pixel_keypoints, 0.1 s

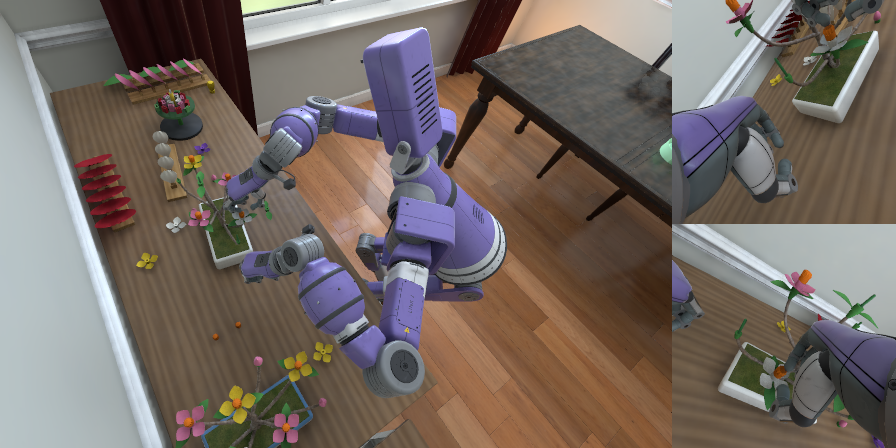R -242 -36 917, -12 56 82, -94 19 -27, 11, tips 17 28 106, 18 65 108, 6 43 74, -10 40 66. L -191 136 879, -11 56 82, 98 19 0, 9, tips 17 -30 106, 18 -64 107, 7 -43 74, -10 -41 66. Base. Camera 923, 11 -55 -83

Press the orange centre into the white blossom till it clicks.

R402418476416462480400466479t500500500i498505503m500500500r500500500 L422543500432579500418575500t500500500i500500501m500500499r500500500 B500500500
